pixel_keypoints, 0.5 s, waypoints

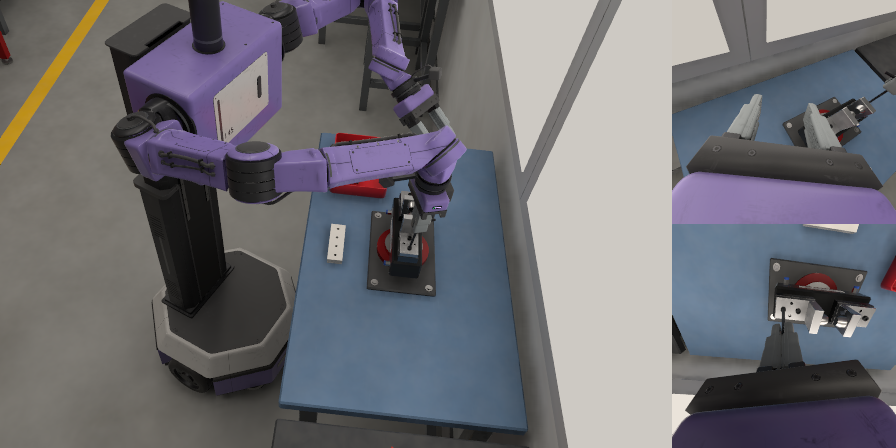R 174 1 1219, -7 64 77, -21 -76 62, 4. L 240 -196 1360, 57 81 12, -66 55 -52, 60. Base. Camera 1980, 7 -64 -76

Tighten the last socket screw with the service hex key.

R593443498581507500582498497 L573309500 B500500500
